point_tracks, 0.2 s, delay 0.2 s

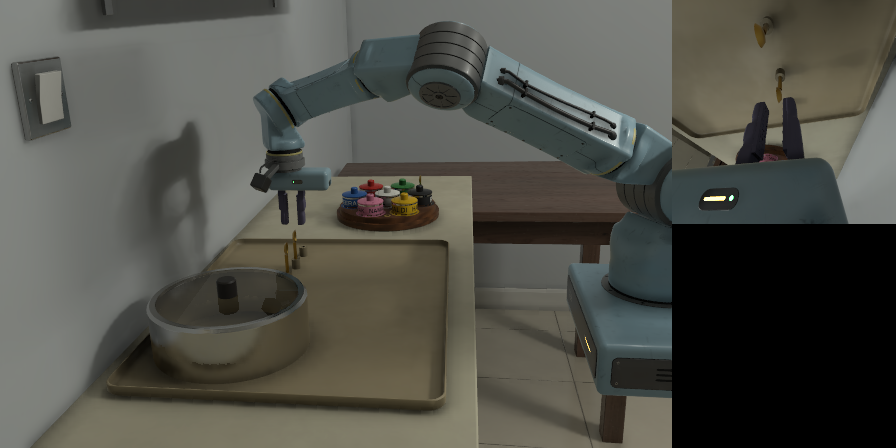R -85 -12 1222, 4 95 29, -99 -1 17, 18. Base. Camera 457, -5 -95 -30
0: (283.2, 149.4, 1.187)
1: (297.7, 216.2, 1.219)
2: (276.8, 215.9, 1.225)
base: (0.000, 0.000, 0.000)

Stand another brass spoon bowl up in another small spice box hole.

0: (283.9, 152.6, 1.193)
1: (299.7, 218.8, 1.225)
2: (277.3, 218.7, 1.232)
